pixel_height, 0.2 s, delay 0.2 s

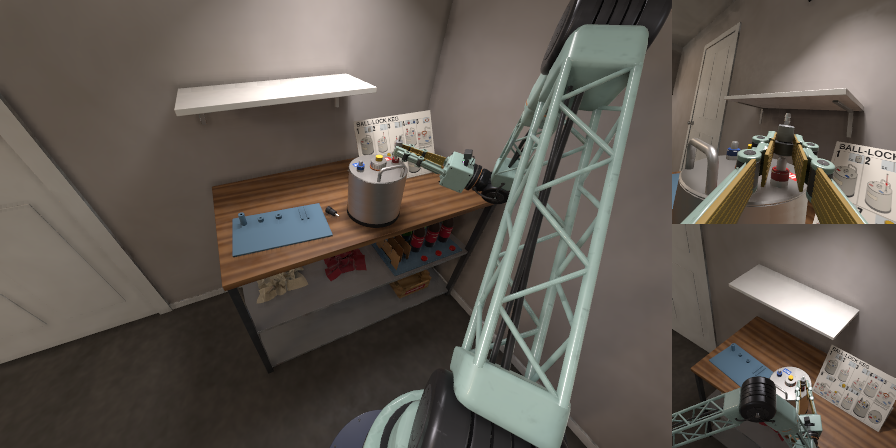R 239 396 854, -88 -18 43, 44 0 90, 27. Camera 658, 0 66 75, 100 0 0

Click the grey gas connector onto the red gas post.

R401152254500500500491
